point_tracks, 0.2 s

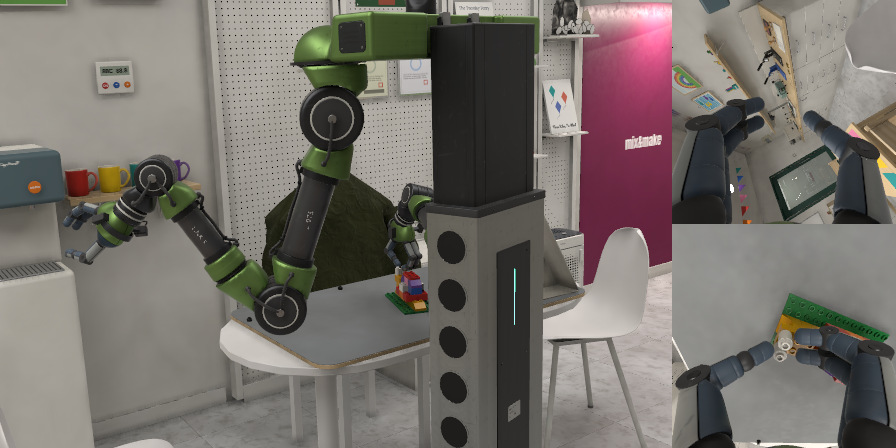R 199 134 2285, 5 98 20, 63 13 -76, 20, tips 0 -18 129, 12 19 130, -12 19 130. L -523 28 1517, -85 24 48, 6 93 -36, 43, tips 0 31 145, 12 -29 146, -12 -29 146. Base. Camera 1422, -4 -98 -20
0: (400.3, 228.6, 2.260)
1: (396.8, 266.6, 2.300)
2: (406.2, 268.9, 2.269)
3: (0.000, -0.018, 0.129)
4: (0.012, 0.019, 0.130)
5: (-0.012, 0.019, 0.130)
10: (114.8, 222.4, 1.459)
11: (71.1, 251.8, 1.505)
12: (73.2, 222.2, 1.528)
13: (0.000, 0.031, 0.145)
14: (0.012, -0.029, 0.146)
15: (-0.012, -0.029, 0.146)
base: (0.000, 0.000, 0.000)

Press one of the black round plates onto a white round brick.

0: (398.0, 225.0, 2.261)
1: (394.2, 263.0, 2.302)
2: (404.3, 265.4, 2.269)
3: (0.000, -0.021, 0.129)
4: (0.012, 0.020, 0.130)
5: (-0.012, 0.020, 0.130)
10: (114.8, 222.5, 1.460)
11: (71.0, 251.9, 1.506)
12: (73.1, 222.2, 1.528)
13: (0.000, 0.030, 0.146)
14: (0.012, -0.030, 0.146)
15: (-0.012, -0.030, 0.146)
